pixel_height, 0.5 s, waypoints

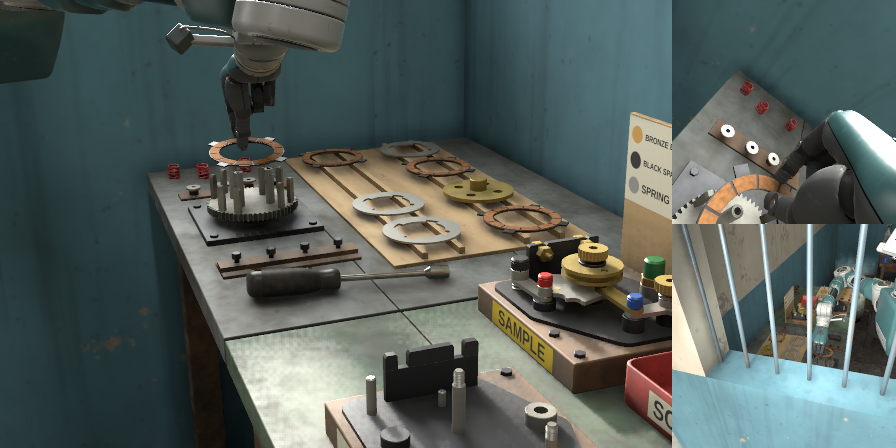R -141 307 1266, -4 99 15, -29 -15 94, 1, tips 16 36 124, 16 58 125, 7 45 63, -10 43 55, -22 42 51. Base. Camera 411, -1 33 94, 100 3 0

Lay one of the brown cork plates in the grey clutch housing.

R242149085500500500499t501514495i502487495m500500500r500500500l501499501 B500500500
